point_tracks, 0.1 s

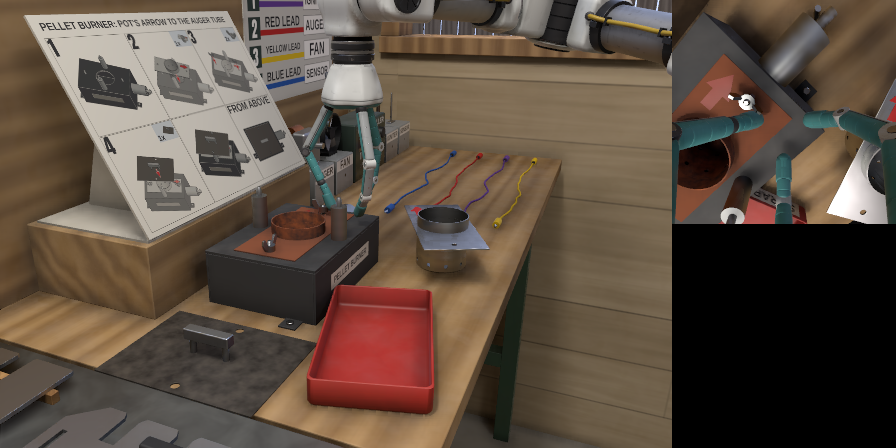R 23 -31 898, 0 94 34, 99 5 -15, 43, tips 0 -28 199, 24 13 199, -24 13 199. Base. Camera 1236, 0 -94 -34
0: (351.1, 121.7, 0.857)
1: (329.7, 201.3, 0.903)
2: (371.5, 203.4, 0.893)
3: (0.000, -0.028, 0.199)
4: (0.024, 0.013, 0.199)
5: (-0.024, 0.013, 0.199)
base: (0.000, 0.000, 0.000)

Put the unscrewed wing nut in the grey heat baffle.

0: (353.2, 119.4, 0.870)
1: (332.3, 198.2, 0.915)
2: (373.5, 200.0, 0.905)
4: (0.024, 0.014, 0.199)
5: (-0.024, 0.014, 0.199)
